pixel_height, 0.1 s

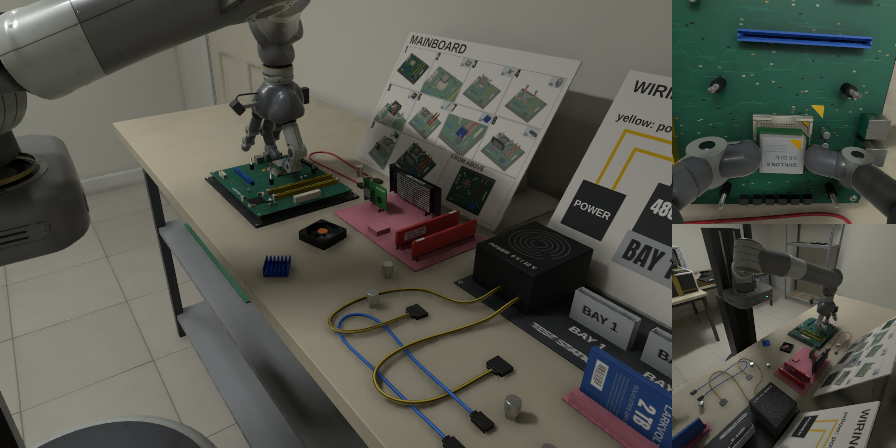R -123 400 1015, -4 100 5, -53 -6 84, 30, tips 0 -29 158, 30 115 165, 0 25 160, -30 115 165. Camera 434, -1 47 88, 100 2 0

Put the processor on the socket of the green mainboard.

R281165030499500499496t500502499i500503497m500499499r500503497
